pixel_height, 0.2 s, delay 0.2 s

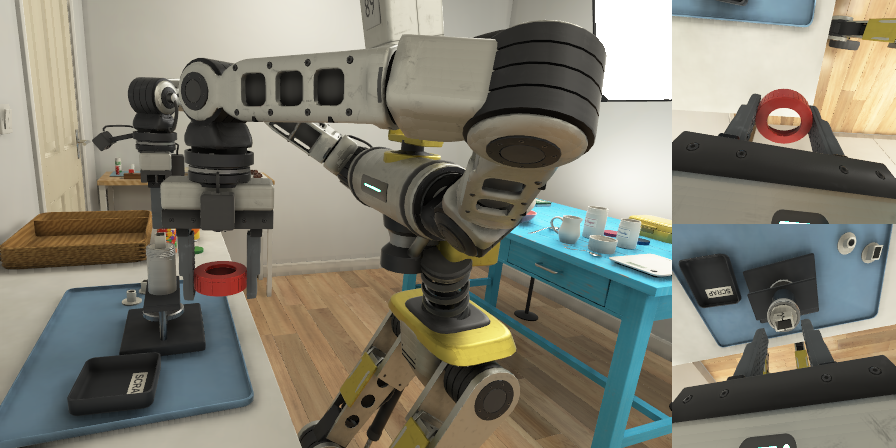R -306 198 747, 0 100 0, -35 0 94, 42. L -119 195 451, 0 100 0, 98 0 19, 56. Base. Camera 431, 1 25 97, 100 -6 0

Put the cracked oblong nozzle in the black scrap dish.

R159230210 L220285236500500500490
